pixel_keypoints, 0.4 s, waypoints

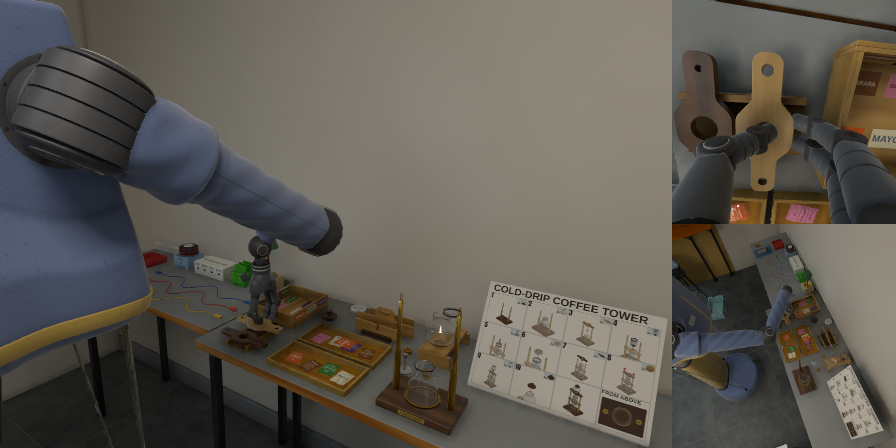R -246 327 1497, 0 96 28, 50 -24 83, 12, tips 0 -18 176, 15 17 178, -15 17 178. Base. Camera 735, 2 -97 -25

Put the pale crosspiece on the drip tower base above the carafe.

R431579467433628478436623473t500521491i500484494m500485494 B500500500
